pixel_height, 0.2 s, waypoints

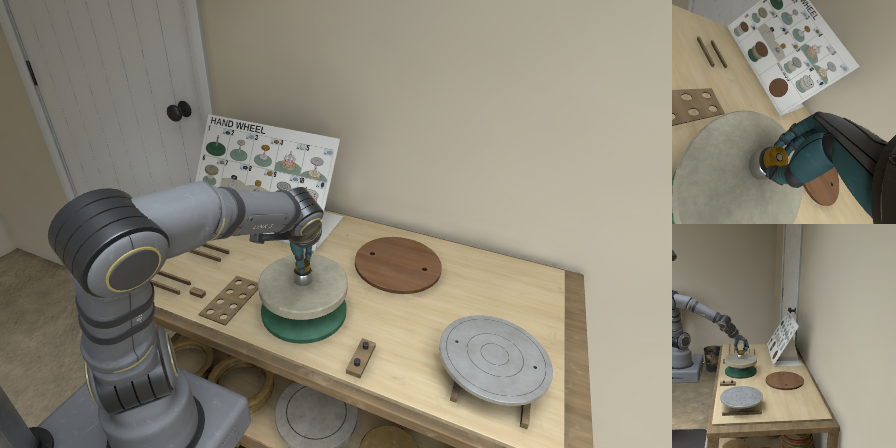R -61 554 695, -1 100 -1, 7 1 100, 23, tips 10 20 104, 19 55 106, 3 55 105. Base. Camera 701, 1 55 84, 100 -2 0

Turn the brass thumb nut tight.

R301262147500554499485t504519495i499487496m500496499 B500500500
